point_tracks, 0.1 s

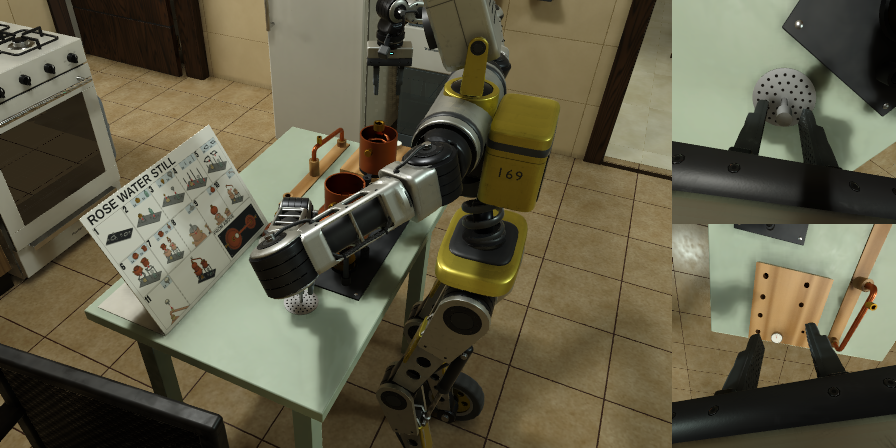R 133 -349 1496, 0 78 62, -100 -2 1, 46. L -79 141 1272, 0 78 62, 100 2 -3, 34. Base. Camera 945, 0 -78 -62
0: (389.0, 43.3, 1.421)
1: (398.8, 88.7, 1.495)
2: (373.5, 88.4, 1.496)
10: (296.9, 245.7, 1.198)
11: (311.5, 287.2, 1.272)
12: (287.0, 286.7, 1.273)
base: (0.000, 0.000, 0.000)

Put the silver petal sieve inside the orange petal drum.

10: (296.9, 245.6, 1.198)
11: (305.4, 287.0, 1.272)
12: (293.1, 286.8, 1.273)
